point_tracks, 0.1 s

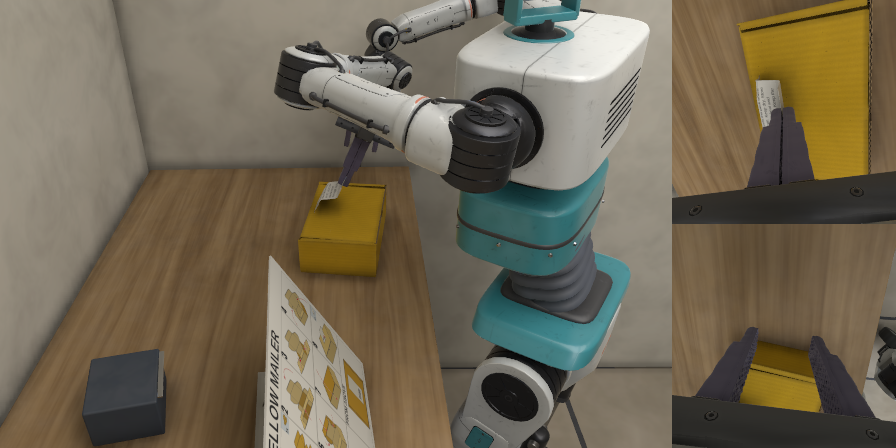R 61 -194 1513, -16 86 49, 98 20 -4, 56. L 20 -98 1362, -35 76 55, 93 37 7, 0. Base. Camera 804, -3 -84 -54
0: (369.5, 94.4, 1.454)
1: (344.7, 139.1, 1.515)
2: (375.8, 145.4, 1.512)
10: (364.8, 130.9, 1.297)
11: (348.3, 179.4, 1.363)
12: (339.8, 175.9, 1.362)
base: (0.000, 0.000, 0.000)

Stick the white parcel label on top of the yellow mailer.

0: (369.6, 94.4, 1.454)
1: (344.8, 139.1, 1.515)
2: (375.8, 145.4, 1.512)
10: (376.1, 140.8, 1.305)
11: (359.2, 188.5, 1.371)
12: (350.7, 185.1, 1.370)
